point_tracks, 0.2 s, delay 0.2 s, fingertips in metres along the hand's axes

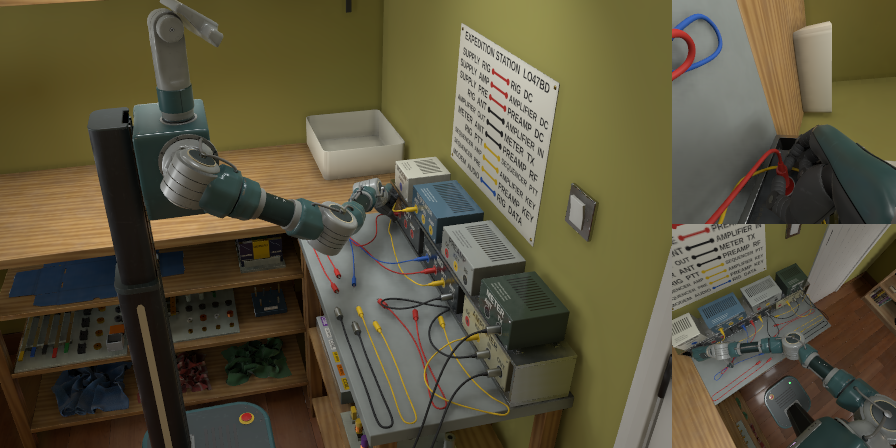R 179 -28 1995, 65 52 55, -25 -53 81, 2, tips 23 34 107, 19 57 107, 6 45 62, -10 43 55, -22 42 50. Base. Camera 1031, -1 -86 -51
0: (369.5, 191.7, 1.929)
1: (395.6, 215.6, 1.986)
2: (393.2, 211.8, 2.004)
3 thumb: (0.023, 0.034, 0.107)
4 index: (0.019, 0.057, 0.107)
5 middle: (0.006, 0.045, 0.062)
6 ring: (-0.010, 0.043, 0.055)
7 little: (-0.022, 0.042, 0.050)
base: (0.000, 0.000, 0.000)

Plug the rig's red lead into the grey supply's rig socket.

0: (370.9, 194.4, 1.928)
1: (399.3, 215.0, 1.986)
2: (396.9, 211.6, 2.002)
3 thumb: (0.020, 0.058, 0.091)
4 index: (0.023, 0.036, 0.093)
7 little: (-0.021, 0.041, 0.051)
